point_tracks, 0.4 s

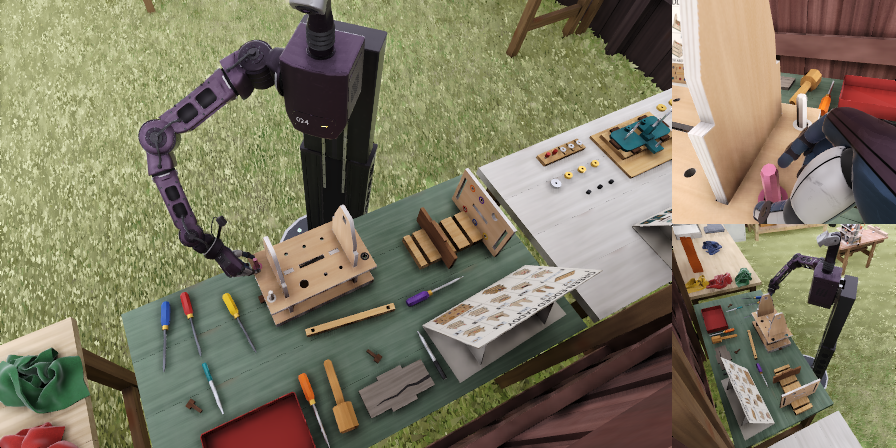R -239 117 1243, 58 12 80, 44 78 -44, 21, tips 13 16 105, 13 62 105, 5 37 61, -8 33 53, -18 33 49. Base. Camera 1300, 1 -50 -87
0: (220.6, 260.7, 1.147)
1: (250.9, 257.1, 1.252)
2: (255.9, 268.6, 1.234)
3: (0.013, 0.016, 0.105)
4: (0.013, 0.062, 0.105)
5: (0.005, 0.037, 0.061)
6: (-0.008, 0.033, 0.053)
7: (-0.018, 0.033, 0.049)
base: (0.000, 0.000, 0.000)

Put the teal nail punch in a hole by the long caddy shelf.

0: (213.8, 255.1, 1.108)
1: (245.6, 251.9, 1.213)
2: (250.6, 263.7, 1.195)
5: (0.005, 0.036, 0.062)
6: (-0.008, 0.033, 0.055)
7: (-0.018, 0.033, 0.050)
